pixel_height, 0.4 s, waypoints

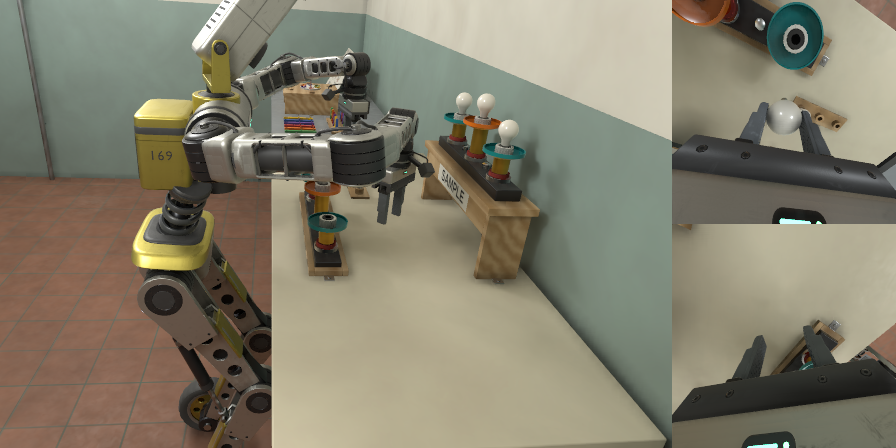R 153 470 1055, -1 100 0, -59 0 -81, 53. L 68 410 1426, 0 100 1, -31 -1 95, 43. Base. Camera 618, 3 43 90, 100 -7 0

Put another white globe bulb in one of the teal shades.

R391224122500500499500 L345134259499522500493 B500500500
